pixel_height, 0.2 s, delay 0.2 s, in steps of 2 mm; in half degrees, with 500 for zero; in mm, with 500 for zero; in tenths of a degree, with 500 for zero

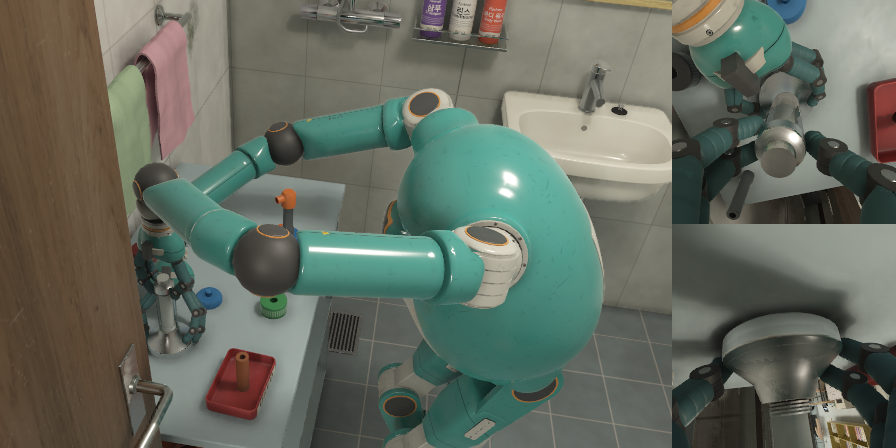R -261 985 914, 5 70 -71, 100 -8 -2, 73, tips 0 -48 145, 12 47 146, -12 36 146. L -258 858 914, -4 100 4, 88 6 -48, 29, tips 0 23 145, 12 -23 146, -12 -23 146. Base. Camera 1766, 4 60 80, 100 -6 0

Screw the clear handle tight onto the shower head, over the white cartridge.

R169336389501500500485t500538494i500472495m500470492 L163288453500505500517t500509501i500491500m500492500 B500500500
